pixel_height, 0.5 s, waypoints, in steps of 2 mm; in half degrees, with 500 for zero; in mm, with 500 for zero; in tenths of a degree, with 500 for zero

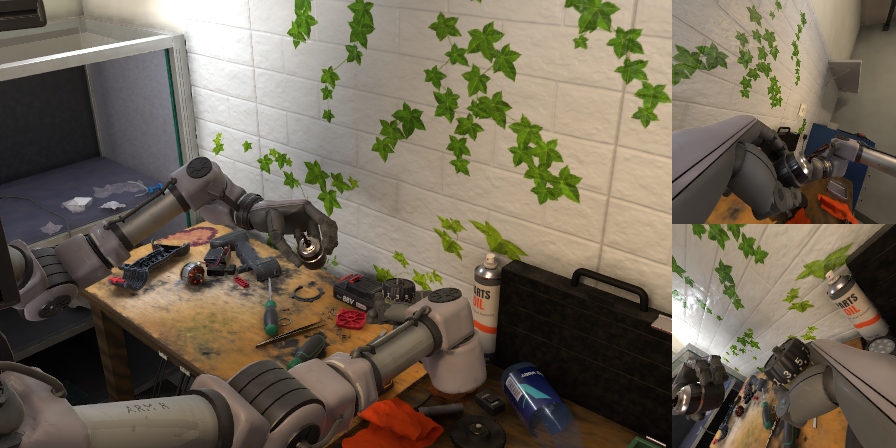R 34 609 981, -84 15 52, 54 15 83, 1, tips 29 60 105, 26 108 122, 5 44 111, -11 54 122, -40 102 103. L -55 534 1030, 40 45 -80, -90 37 -25, 36, tips 15 -21 124, 23 -72 125, 5 -71 125, -12 -42 56, -28 -39 51. Base. Camera 1462, -1 43 90, 100 3 0

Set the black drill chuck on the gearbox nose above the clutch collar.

R368305427500500500499t499513488i500500500m500496498r500500500l500499501 L337239479468472504485t505459484i498520494m500520492r500499500l500500500
